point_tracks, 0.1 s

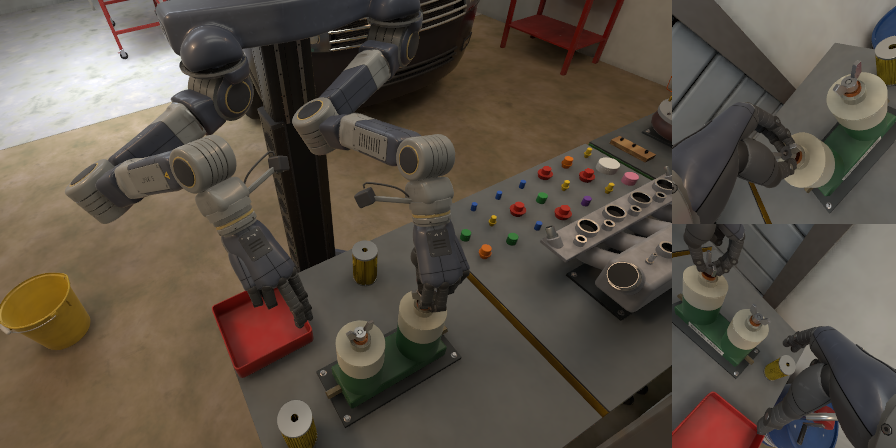R -88 113 640, 5 70 72, 64 52 -56, 96, tips 15 -12 123, 24 105 124, 6 106 125, -10 40 66, -21 39 60. L 152 123 678, 6 69 72, -16 -71 69, 12, tips 14 -32 124, 24 -58 125, 6 -60 126, -10 -42 57, -22 -41 51. Base. Camera 1622, -6 -70 -72
0: (267.6, 243.7, 0.554)
1: (261.4, 271.4, 0.672)
2: (302.1, 316.2, 0.608)
3: (0.015, -0.012, 0.123)
4: (0.024, 0.105, 0.124)
5: (0.006, 0.106, 0.125)
6: (-0.010, 0.040, 0.066)
7: (-0.021, 0.039, 0.060)
10: (432.5, 249.9, 0.591)
11: (421.1, 287.2, 0.689)
12: (427.1, 302.9, 0.667)
13: (0.014, -0.032, 0.124)
14: (0.024, -0.058, 0.125)
15: (0.006, -0.060, 0.126)
16: (-0.010, -0.042, 0.057)
17: (-0.022, -0.041, 0.051)
base: (0.000, 0.000, 0.000)

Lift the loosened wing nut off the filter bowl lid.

0: (267.5, 243.4, 0.555)
1: (261.3, 271.2, 0.673)
2: (302.0, 315.9, 0.608)
4: (0.024, 0.106, 0.124)
5: (0.005, 0.106, 0.125)
10: (432.8, 248.9, 0.591)
11: (420.8, 290.4, 0.683)
12: (428.5, 298.6, 0.671)
13: (0.016, -0.042, 0.121)
14: (0.023, -0.054, 0.124)
15: (0.006, -0.053, 0.123)
16: (-0.011, -0.043, 0.056)
17: (-0.021, -0.041, 0.051)
